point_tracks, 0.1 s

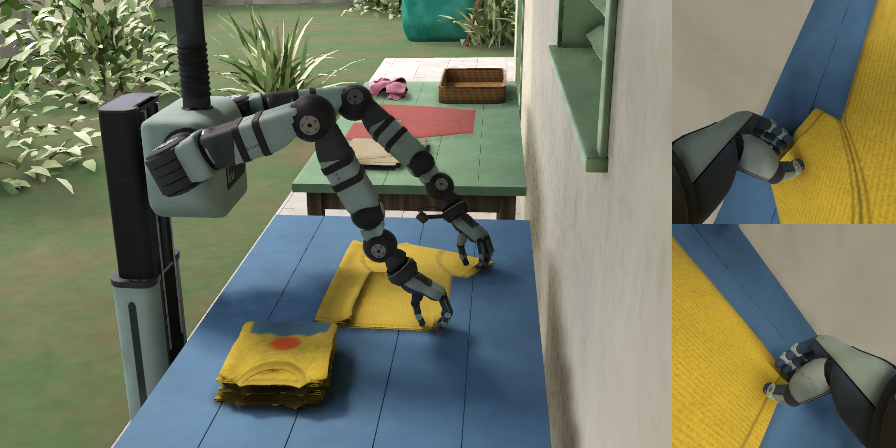R 199 203 1849, 7 94 33, 99 -1 -17, 23, tips 13 21 104, 18 57 105, 4 57 105, -11 58 102. L 330 94 2137, 7 95 32, -77 -15 62, 24, tips 13 -21 104, 18 -58 105, 3 -58 105, -11 -57 103. Base. Camera 1640, -4 -94 -34
0: (428.3, 267.2, 1.809)
1: (419.8, 320.2, 1.853)
2: (440.6, 320.3, 1.846)
3: (0.013, 0.021, 0.104)
4: (0.018, 0.057, 0.105)
5: (0.004, 0.057, 0.105)
6: (-0.011, 0.058, 0.102)
10: (471.0, 214.8, 2.099)
11: (464.1, 260.4, 2.150)
12: (480.0, 263.7, 2.123)
13: (0.013, -0.021, 0.104)
14: (0.018, -0.058, 0.105)
15: (0.003, -0.058, 0.105)
16: (-0.011, -0.057, 0.103)
base: (0.000, 0.000, 0.000)

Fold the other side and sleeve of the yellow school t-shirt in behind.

0: (426.8, 268.0, 1.810)
1: (420.3, 321.0, 1.853)
2: (437.2, 321.1, 1.847)
3: (0.013, 0.025, 0.105)
4: (0.018, 0.052, 0.105)
5: (0.004, 0.052, 0.105)
6: (-0.011, 0.053, 0.102)
10: (470.0, 215.2, 2.102)
11: (464.2, 260.9, 2.152)
12: (478.0, 263.8, 2.128)
13: (0.013, -0.023, 0.104)
14: (0.018, -0.053, 0.105)
15: (0.003, -0.053, 0.105)
16: (-0.011, -0.051, 0.103)
